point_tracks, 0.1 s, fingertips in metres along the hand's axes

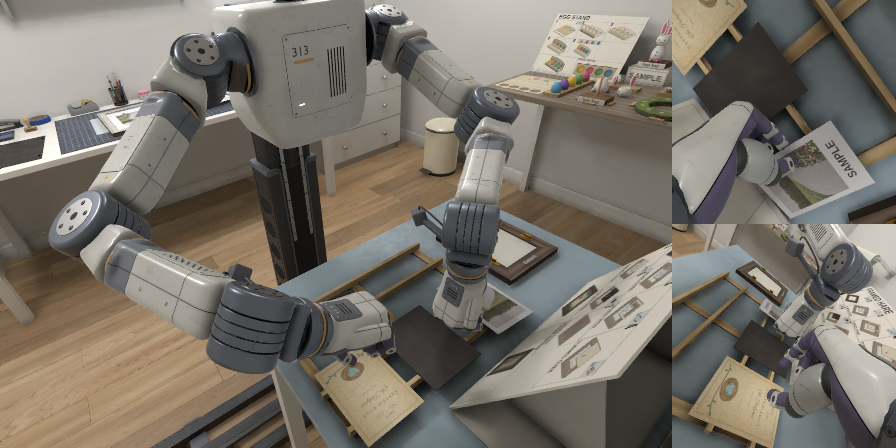R 39 174 533, 24 72 65, 78 -54 31, 18, tips 15 24 125, 16 71 125, 6 43 74, -10 40 66, -21 39 60. L 240 154 689, 60 35 72, 55 -83 -5, 0, tips 15 -36 124, 17 -52 125, 7 -43 70, -10 -40 62, -21 -39 55. Base. Camera 571, -7 -82 -57
0: (343.3, 295.9, 0.455)
1: (352.0, 355.2, 0.527)
2: (372.8, 337.7, 0.539)
3 thumb: (0.015, 0.024, 0.125)
4 index: (0.016, 0.071, 0.125)
5 middle: (0.006, 0.043, 0.074)
6 ring: (-0.010, 0.040, 0.066)
7 little: (-0.021, 0.039, 0.060)
10: (440.8, 293.4, 0.603)
11: (470.3, 303.3, 0.688)
12: (464.0, 312.3, 0.689)
13 thumb: (0.015, -0.036, 0.124)
14 index: (0.017, -0.052, 0.125)
15 middle: (0.007, -0.043, 0.070)
16 ring: (-0.010, -0.040, 0.062)
17 little: (-0.021, -0.039, 0.055)
base: (0.000, 0.000, 0.000)

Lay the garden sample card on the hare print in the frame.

0: (343.5, 296.0, 0.455)
1: (352.2, 355.3, 0.528)
2: (373.0, 337.8, 0.539)
4 index: (0.015, 0.071, 0.125)
7 little: (-0.021, 0.039, 0.059)
10: (441.5, 288.8, 0.597)
11: (470.9, 299.7, 0.683)
12: (464.6, 308.8, 0.684)
13 thumb: (0.016, -0.047, 0.121)
14 index: (0.018, -0.043, 0.122)
15 middle: (0.007, -0.043, 0.067)
16 ring: (-0.010, -0.040, 0.059)
17 little: (-0.021, -0.040, 0.054)
